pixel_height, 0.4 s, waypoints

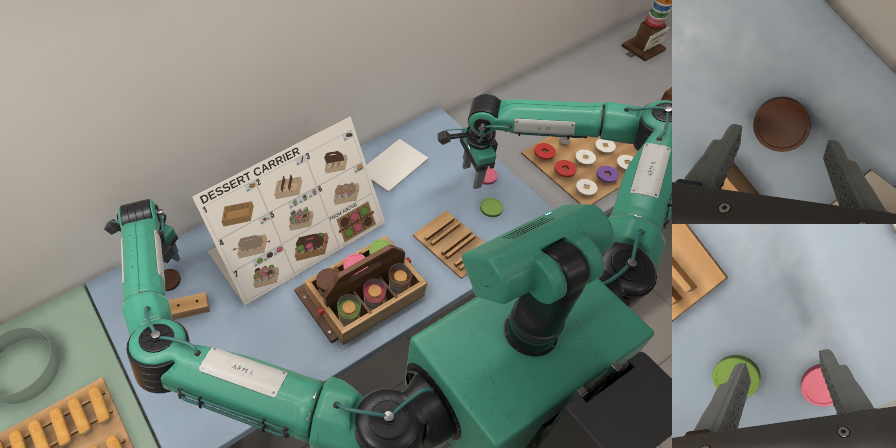R 317 1205 1049, 0 100 -1, -25 1 97, 62. L -450 1229 787, 0 100 1, 46 -1 89, 73. Base. Camera 1280, -2 80 60, 100 3 0

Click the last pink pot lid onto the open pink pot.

R489163050501464500500 L164268051 B500500500
